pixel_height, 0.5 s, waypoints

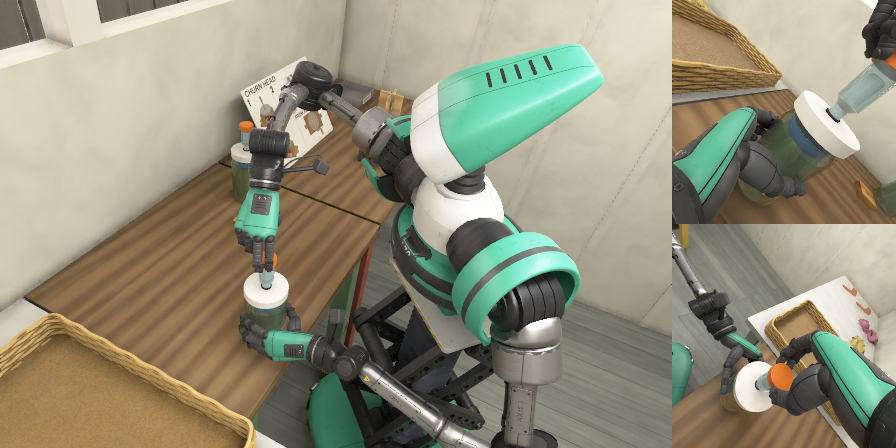R -67 630 654, 1 100 1, -7 1 -100, 31, tips 16 24 124, 24 70 125, 7 70 124, -10 42 56, -22 41 51. L -63 795 648, -42 24 88, 90 0 43, 86, tips 15 1 125, 21 -100 125, 4 -100 126, -13 -99 122, -28 -96 106. Base. Camera 880, 7 63 77, 99 -11 0

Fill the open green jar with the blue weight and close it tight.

R266254257501500500486t502520494i499491498m500491498r499500501l501499501 L266313085500500500485t501457495i499520502m501516500r500505501 B500500501
